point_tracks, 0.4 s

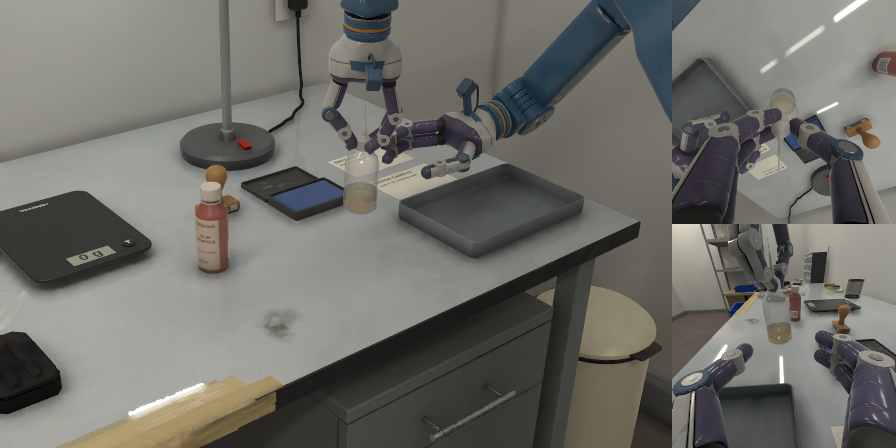R 106 -91 1387, -79 39 -47, -60 -39 69, 68, tips 0 -43 145, 12 42 146, -12 42 146. L 34 -114 1293, -3 85 53, -100 1 -7, 9, tips 0 13 145, 12 -10 146, -12 -16 146. Camera 1404, 2 -89 -46
0: (469.9, 130.1, 1.443)
1: (429.6, 170.0, 1.357)
2: (389.2, 148.7, 1.418)
3: (0.000, -0.043, 0.145)
4: (0.012, 0.042, 0.146)
5: (-0.012, 0.042, 0.146)
10: (364.7, 53.3, 1.229)
11: (349.6, 137.9, 1.292)
12: (371.5, 137.8, 1.294)
13: (0.000, 0.013, 0.145)
14: (0.012, -0.010, 0.146)
15: (-0.012, -0.016, 0.146)

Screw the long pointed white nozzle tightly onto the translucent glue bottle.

0: (488.7, 122.8, 1.465)
1: (451.3, 161.4, 1.377)
2: (409.9, 141.2, 1.438)
4: (0.012, 0.042, 0.147)
10: (321.8, 69.5, 1.167)
11: (310.4, 160.3, 1.223)
12: (324.0, 157.3, 1.232)
13: (0.000, -0.007, 0.134)
14: (0.012, 0.003, 0.140)
15: (-0.012, 0.004, 0.137)
